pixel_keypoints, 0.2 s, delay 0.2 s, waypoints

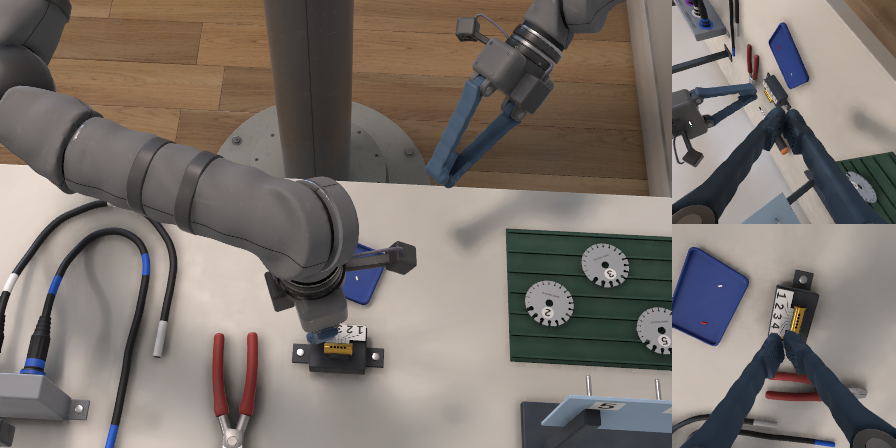R -19 118 948, 4 46 89, 30 84 -45, 1. L 128 -62 987, -57 79 21, 64 27 72, 0. Camera 976, 0 -43 -90

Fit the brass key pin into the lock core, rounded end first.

R477610502485661500484681502 L665298498609425499600417499
